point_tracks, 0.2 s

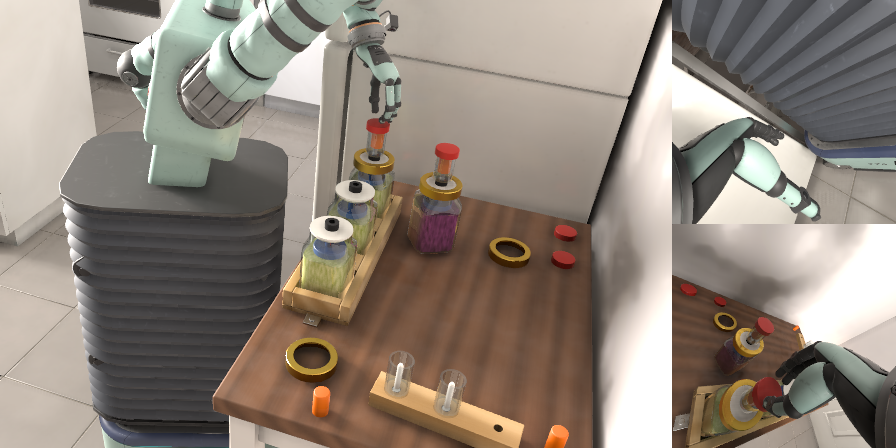R 80 -197 1173, -7 84 54, 45 52 -73, 27, tips 13 19 105, 18 59 106, 4 59 106. L -284 7 1788, -8 83 55, -68 -44 58, 81, tips 13 10 103, 18 -89 104, 3 -89 105. Base. Camera 1521, 8 -83 -55
0: (388.4, 43.8, 1.108)
1: (373.7, 105.6, 1.190)
2: (387.2, 116.3, 1.156)
3: (0.013, 0.019, 0.105)
4: (0.018, 0.059, 0.106)
5: (0.004, 0.059, 0.106)
10: (228.4, 187.0, 1.722)
11: (217.9, 217.5, 1.817)
12: (240.1, 234.2, 1.759)
13: (0.013, 0.010, 0.103)
14: (0.018, -0.089, 0.104)
15: (0.003, -0.089, 0.105)
base: (0.000, 0.000, 0.000)

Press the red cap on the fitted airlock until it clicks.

0: (388.5, 43.9, 1.108)
1: (374.5, 106.3, 1.189)
2: (386.5, 115.7, 1.158)
3: (0.013, 0.022, 0.105)
4: (0.018, 0.054, 0.106)
5: (0.004, 0.055, 0.106)
10: (228.3, 187.0, 1.722)
11: (217.9, 217.5, 1.817)
12: (240.1, 234.3, 1.759)
